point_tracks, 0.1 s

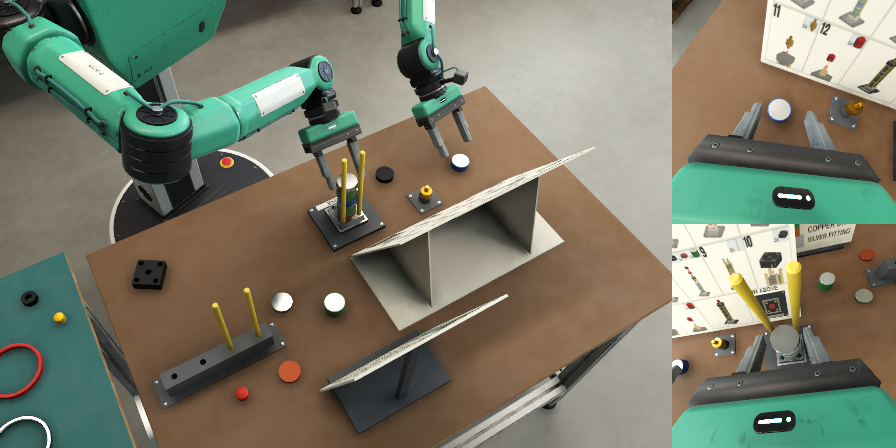R 20 -93 1193, 34 91 26, -87 41 -28, 56. L 271 -182 1354, 44 85 28, -77 52 -36, 64. Camera 1080, 0 -56 -83
0: (324.6, 119.6, 1.162)
1: (361.5, 169.2, 1.203)
2: (328.6, 183.8, 1.182)
10: (433.1, 95.0, 1.321)
11: (440.8, 151.9, 1.339)
12: (466.6, 134.5, 1.370)

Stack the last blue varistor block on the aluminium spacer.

0: (324.5, 119.5, 1.162)
1: (361.5, 169.1, 1.203)
2: (328.6, 183.7, 1.182)
10: (433.8, 97.9, 1.325)
11: (442.3, 154.4, 1.344)
12: (467.8, 136.6, 1.374)
